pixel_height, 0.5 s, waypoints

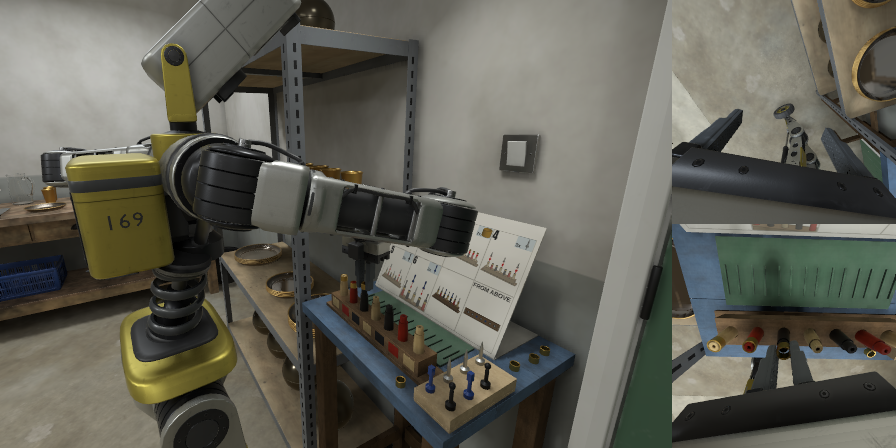R 65 371 756, -1 100 0, 71 0 -70, 18. L -454 338 1020, 0 100 0, 100 0 -8, 110. Base. Camera 482, 0 28 96, 100 2 0

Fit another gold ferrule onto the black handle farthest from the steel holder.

R364288098500500500482 B500500500
